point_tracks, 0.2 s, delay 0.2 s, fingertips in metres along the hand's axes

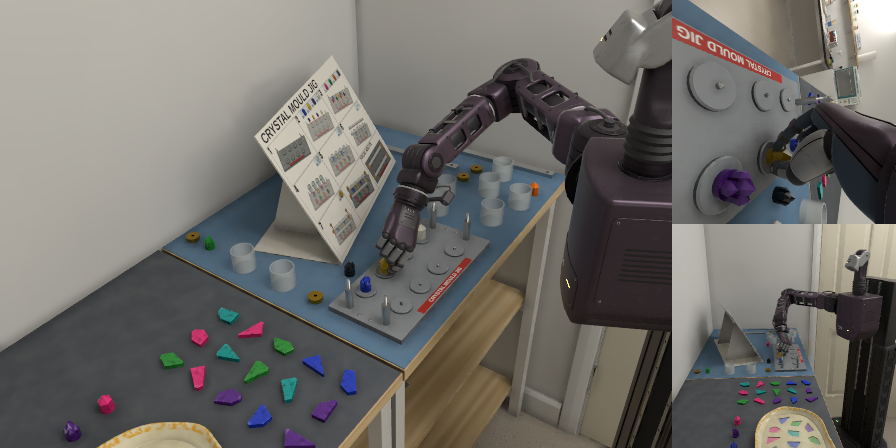R 97 75 1163, -42 74 52, -2 57 -82, 4, tips 10 26 104, 18 48 104, 6 38 53, -9 36 47, -18 35 43. Base. Camera 759, -6 -82 -57
0: (418.8, 214.9, 1.101)
1: (386.9, 259.3, 1.173)
2: (387.5, 267.2, 1.153)
3 thumb: (0.010, 0.026, 0.104)
4 index: (0.018, 0.048, 0.104)
5 middle: (0.006, 0.038, 0.053)
6 ring: (-0.009, 0.036, 0.047)
7 little: (-0.018, 0.035, 0.043)
base: (0.000, 0.000, 0.000)

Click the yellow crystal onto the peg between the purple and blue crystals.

0: (417.8, 213.3, 1.099)
1: (385.2, 256.6, 1.174)
2: (386.0, 266.3, 1.149)
3 thumb: (0.009, 0.021, 0.104)
4 index: (0.019, 0.053, 0.105)
